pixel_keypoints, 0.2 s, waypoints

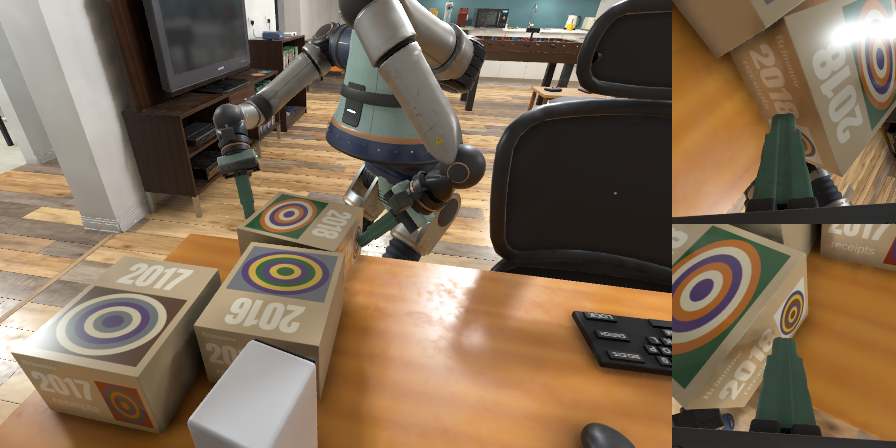R -185 -21 767, 25 95 -18, -97 25 -3, 0. L 54 30 682, -60 51 61, -56 -82 13, 0. Camera 1203, 2 -85 -52

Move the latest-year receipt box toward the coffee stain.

R410410494426485494414489493 L563469508515510508522527507
